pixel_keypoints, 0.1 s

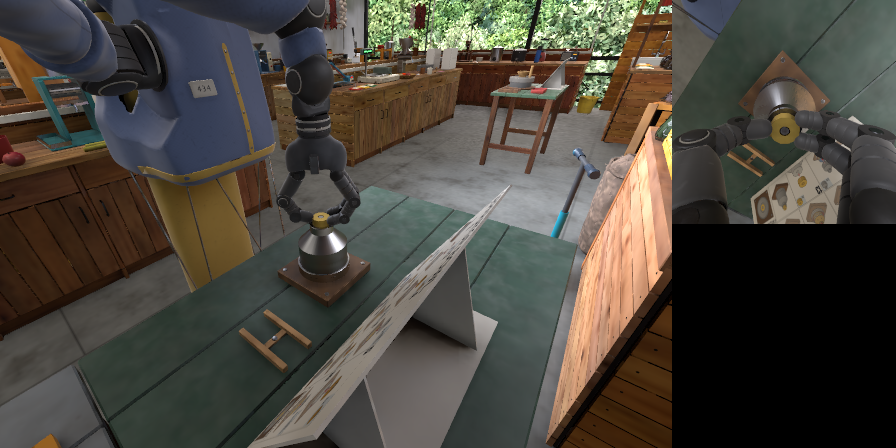R -31 -6 617, 4 85 52, 100 -3 -2, 25, tips 0 -25 158, 15 22 158, -15 23 160. Base. Camera 452, -3 -85 -52

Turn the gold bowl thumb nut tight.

R480411502471494501496493502t500498500i500501500m500502500 B500500500
